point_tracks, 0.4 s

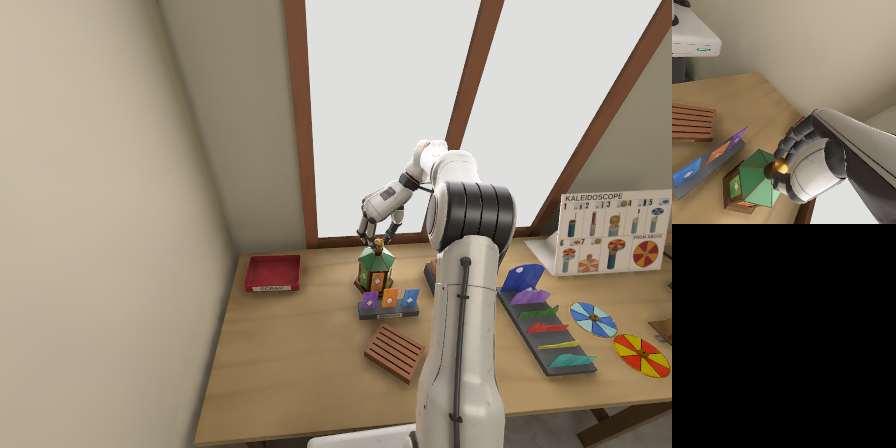R 137 54 885, -1 76 65, -94 21 -26, 21, tips 21 45 176, 34 88 179, 8 87 178, -14 61 80, -31 60 72. Base. Camera 819, 0 -77 -64
0: (383.2, 209.9, 0.807)
1: (384.5, 238.6, 0.890)
2: (372.7, 241.6, 0.879)
3: (0.021, 0.045, 0.176)
4: (0.034, 0.088, 0.179)
5: (0.008, 0.087, 0.178)
6: (-0.014, 0.061, 0.080)
7: (-0.031, 0.060, 0.072)
base: (0.000, 0.000, 0.000)

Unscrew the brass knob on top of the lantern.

0: (383.7, 208.9, 0.805)
1: (386.1, 238.0, 0.888)
2: (372.1, 240.7, 0.878)
3: (0.021, 0.042, 0.177)
4: (0.034, 0.091, 0.179)
5: (0.008, 0.090, 0.178)
6: (-0.014, 0.062, 0.079)
